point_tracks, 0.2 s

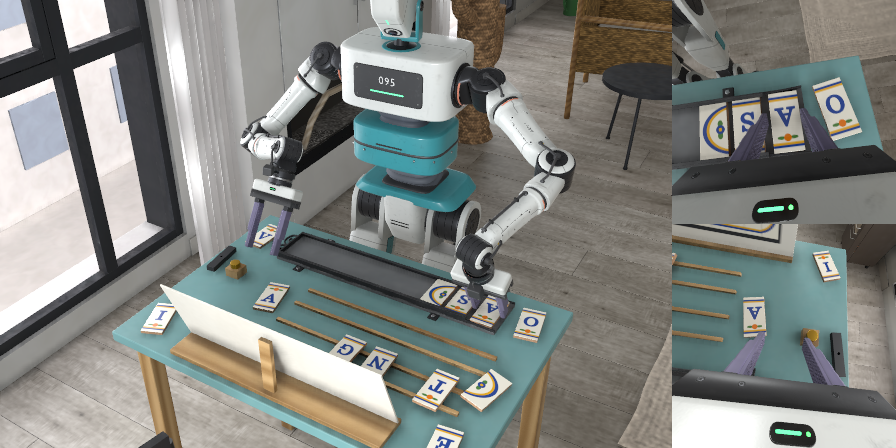R -191 59 1979, -27 96 3, -84 -25 48, 70. L 368 198 1831, 29 54 79, 83 26 -48, 60. Base. Camera 1168, -4 -85 -52
0: (273.5, 201.0, 1.975)
1: (275.1, 250.4, 1.957)
2: (247.4, 241.1, 2.000)
10: (481.9, 281.9, 1.736)
11: (504.5, 311.2, 1.811)
12: (473.3, 300.7, 1.850)
base: (0.000, 0.000, 0.000)

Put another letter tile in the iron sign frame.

0: (273.4, 201.0, 1.975)
1: (275.1, 250.4, 1.957)
2: (247.3, 241.1, 2.000)
10: (475.1, 279.7, 1.744)
11: (497.8, 309.0, 1.819)
12: (466.8, 298.5, 1.858)
